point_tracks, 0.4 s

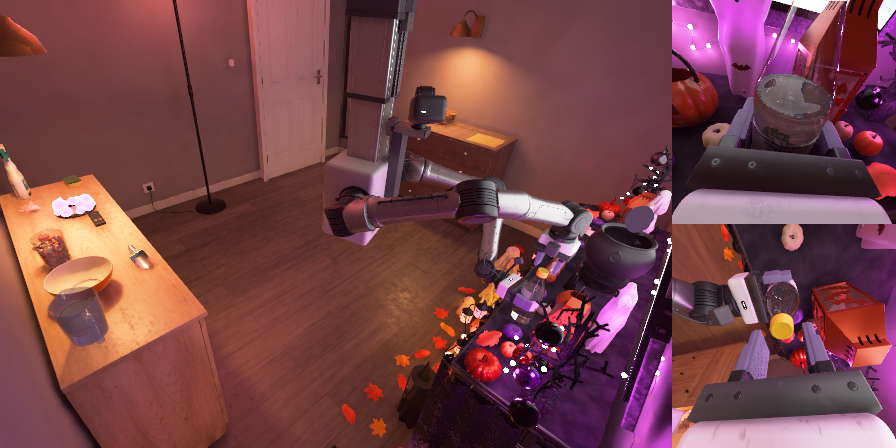R 654 125 1057, -4 84 54, 64 44 -63, 43. L 652 254 1135, 60 46 -65, -80 30 -52, 60. Base. Camera 896, 5 -83 -55
0: (562.6, 231.3, 0.992)
1: (536.4, 258.1, 1.077)
2: (557.5, 268.7, 1.037)
10: (498.5, 278.9, 1.213)
11: (525.4, 304.6, 1.114)
12: (537.4, 294.5, 1.156)
base: (0.000, 0.000, 0.000)

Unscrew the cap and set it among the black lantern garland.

0: (561.6, 233.6, 0.996)
1: (535.6, 260.1, 1.081)
2: (556.6, 270.7, 1.041)
10: (498.5, 278.9, 1.213)
11: (525.7, 304.4, 1.115)
12: (537.1, 294.9, 1.155)
